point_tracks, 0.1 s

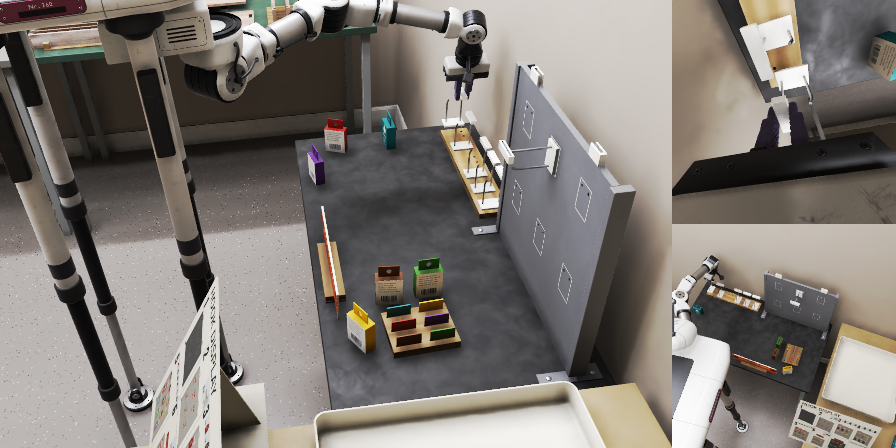R 343 -352 1877, 3 59 80, -99 11 -5, 15. Base. Camera 1769, -5 -78 -62
0: (466.6, 59.1, 1.780)
1: (467.3, 93.0, 1.878)
2: (454.7, 94.3, 1.876)
base: (0.000, 0.000, 0.000)

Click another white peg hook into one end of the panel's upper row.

0: (453.4, 49.7, 1.747)
1: (453.1, 85.8, 1.842)
2: (445.6, 86.5, 1.842)
